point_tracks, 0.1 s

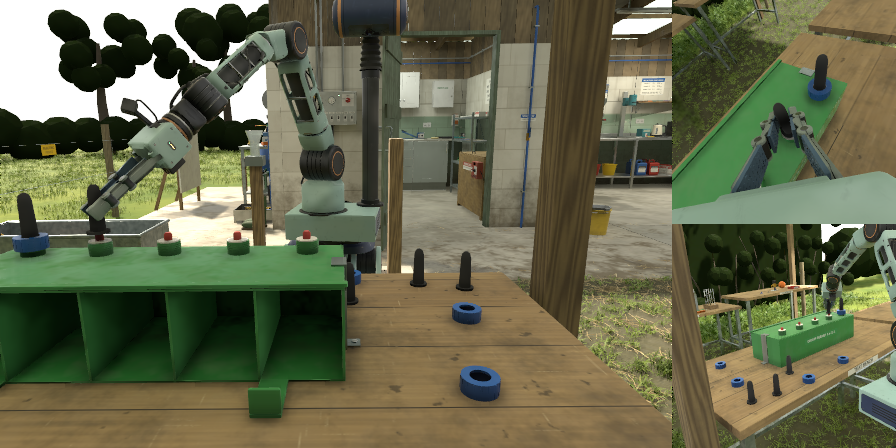R -404 -31 751, -53 75 -40, -71 -14 69, 18. Base. Camera 350, -1 -98 -21
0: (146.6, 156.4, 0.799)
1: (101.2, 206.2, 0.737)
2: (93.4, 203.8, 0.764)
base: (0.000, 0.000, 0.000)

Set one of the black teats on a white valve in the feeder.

0: (147.9, 162.1, 0.801)
1: (102.6, 212.3, 0.741)
2: (95.0, 209.7, 0.766)
